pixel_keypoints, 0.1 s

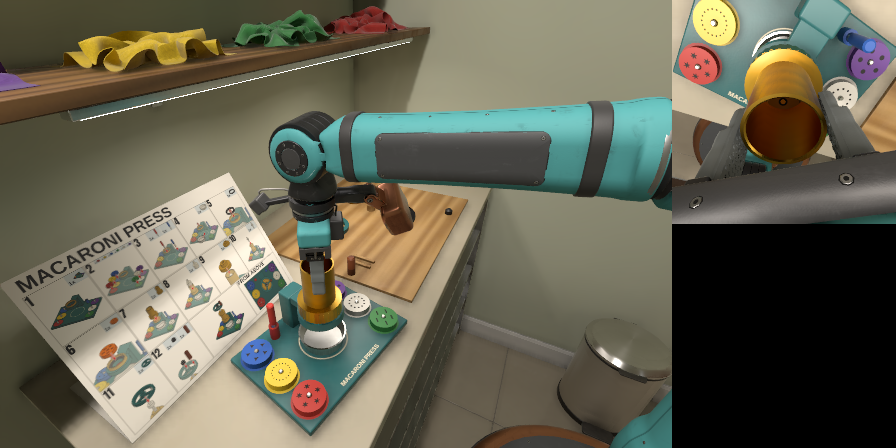R -30 85 587, 4 85 53, -6 -52 85, 58. Camera 559, -4 -85 -52

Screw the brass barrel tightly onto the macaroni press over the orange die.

R477482498477593507485555491
